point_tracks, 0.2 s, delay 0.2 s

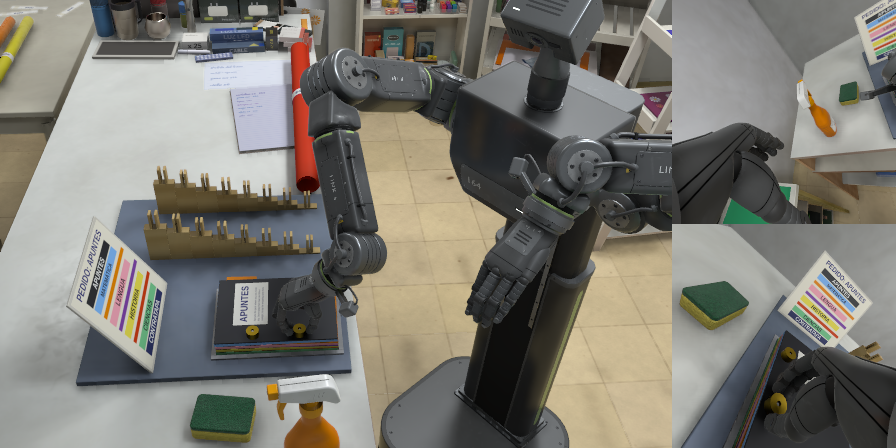R -65 179 1206, -1 75 66, -99 -7 7, 21, tips 12 21 105, 20 54 105, 5 55 105, -8 34 48, -18 34 44. L 217 93 939, -1 75 66, 75 -43 50, 81, tips 13 10 103, 18 -89 104, 3 -90 105, -11 -90 102, -24 -88 86. Base. Camera 990, 1 -75 -66
0: (295.8, 278.2, 1.127)
1: (309.5, 327.8, 1.205)
2: (285.7, 325.8, 1.207)
3: (0.012, 0.021, 0.105)
4: (0.020, 0.054, 0.105)
5: (0.005, 0.055, 0.105)
6: (-0.008, 0.034, 0.048)
7: (-0.018, 0.034, 0.044)
10: (512.4, 225.1, 0.860)
11: (519.6, 274.7, 0.964)
12: (471.9, 310.4, 0.914)
13: (0.013, 0.010, 0.103)
14: (0.018, -0.089, 0.104)
15: (0.003, -0.090, 0.105)
16: (-0.011, -0.090, 0.102)
17: (-0.024, -0.088, 0.086)
base: (0.000, 0.000, 0.000)

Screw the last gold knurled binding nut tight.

0: (296.1, 277.8, 1.127)
1: (306.8, 318.1, 1.220)
2: (289.8, 335.0, 1.192)
3: (0.012, 0.019, 0.104)
4: (0.020, 0.059, 0.105)
5: (0.005, 0.058, 0.105)
6: (-0.008, 0.034, 0.051)
7: (-0.018, 0.034, 0.046)
10: (511.0, 224.2, 0.861)
11: (518.4, 273.9, 0.965)
12: (470.7, 309.5, 0.915)
